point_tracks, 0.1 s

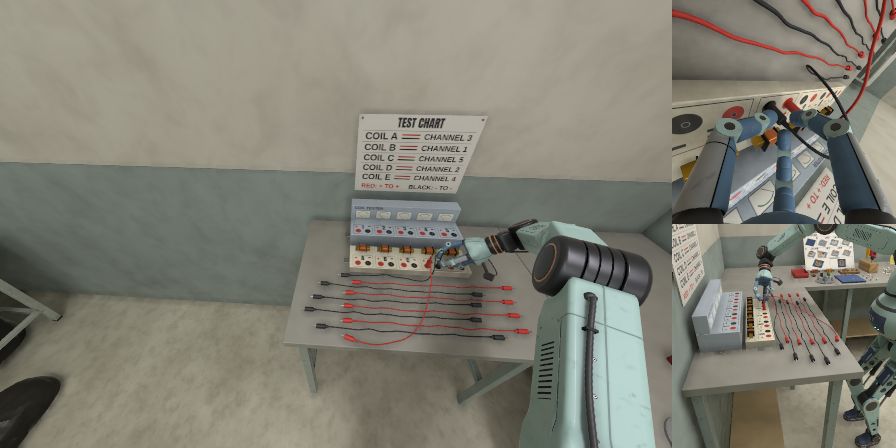R 381 130 799, -71 40 58, -66 -66 -36, 17, tips 0 -17 148, 14 8 147, -14 8 147. Base. Camera 691, 0 -75 -66
0: (478.0, 248.4, 0.730)
1: (444.2, 262.6, 0.806)
2: (439.1, 256.4, 0.793)
3: (0.000, -0.017, 0.148)
4: (0.014, 0.008, 0.147)
5: (-0.014, 0.008, 0.147)
base: (0.000, 0.000, 0.000)

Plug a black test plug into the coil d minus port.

0: (478.0, 248.4, 0.729)
1: (444.2, 262.6, 0.806)
2: (439.1, 256.5, 0.792)
3: (0.000, -0.018, 0.148)
5: (-0.014, 0.008, 0.146)
